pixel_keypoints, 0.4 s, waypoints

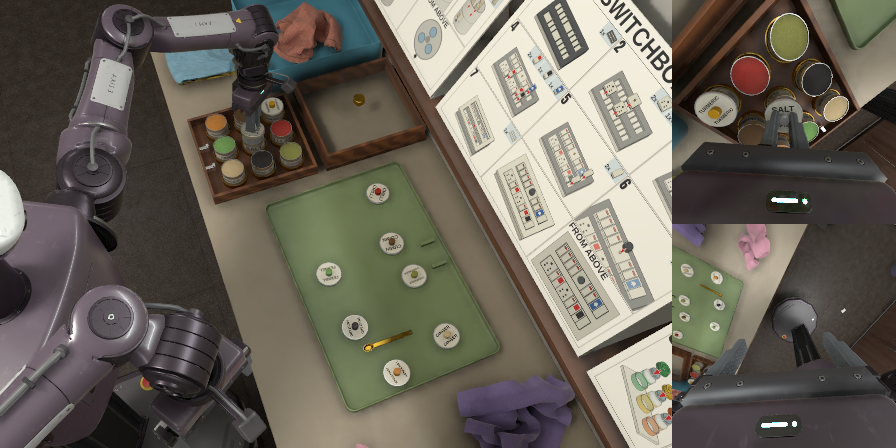R -156 230 827, -1 49 87, -58 71 -40, 110. L -197 -237 1541, -9 64 76, -40 67 -62, 13. Base. Camera 1327, 1 -49 -87

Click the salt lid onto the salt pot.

R362727501 L414303505414364511418356505 B500500500
